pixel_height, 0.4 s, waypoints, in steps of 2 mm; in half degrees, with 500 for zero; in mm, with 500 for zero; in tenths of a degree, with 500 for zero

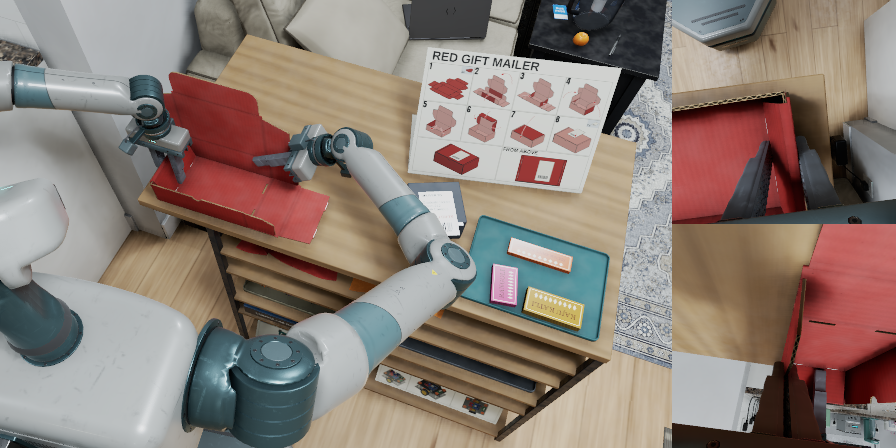R -148 1079 834, -79 54 28, -33 0 -94, 3. L -356 1120 815, 0 100 0, -95 0 33, 29. Base. Camera 2003, 2 85 52, 100 -3 0

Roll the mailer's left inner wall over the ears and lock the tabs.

R259158462500500500498 L169173441500501500487 B500500500
